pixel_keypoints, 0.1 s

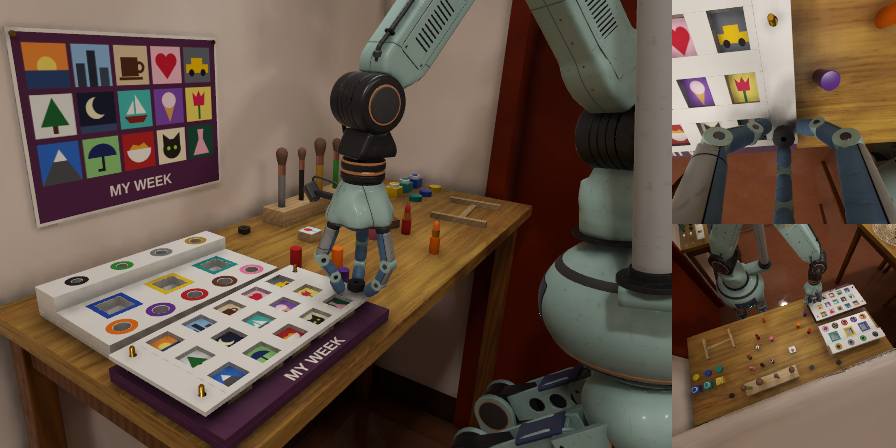R 29 82 726, -4 94 32, 93 -8 35, 32, tips 0 -25 147, 21 12 147, -21 12 147. Base. Camera 370, 4 -94 -33

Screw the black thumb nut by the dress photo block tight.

R524464500501586499536580501t500500500i500500500m500500500 B500500500
